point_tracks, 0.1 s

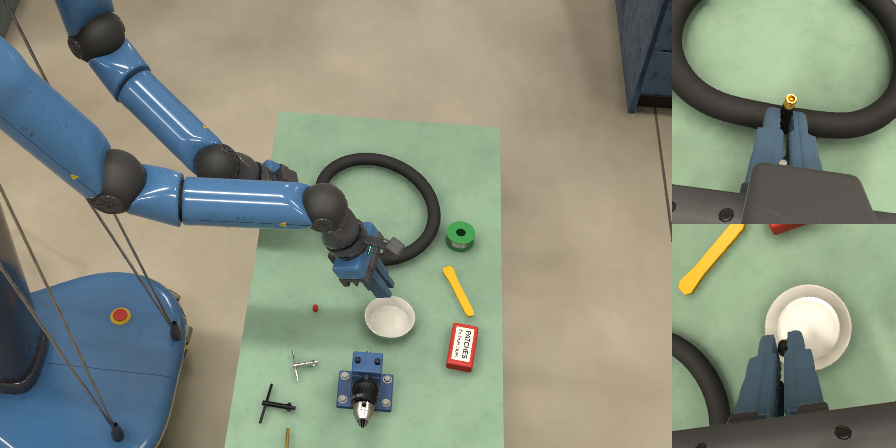R 78 105 1872, 44 58 68, -27 81 -52, 9. L -38 -31 2039, 74 30 60, 18 77 -61, 8. Base. Camera 1599, 2 -63 -78
0: (351.2, 244.9, 1.790)
1: (384.0, 278.6, 1.880)
2: (379.7, 293.0, 1.865)
10: (262.8, 184.9, 1.966)
11: (315.5, 212.0, 2.030)
12: (312.8, 200.4, 2.047)
base: (0.000, 0.000, 0.000)

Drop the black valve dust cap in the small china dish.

0: (355.0, 259.7, 1.794)
1: (387.6, 293.4, 1.883)
2: (383.2, 306.9, 1.869)
10: (262.9, 185.0, 1.967)
11: (315.2, 210.6, 2.033)
12: (313.3, 202.2, 2.045)
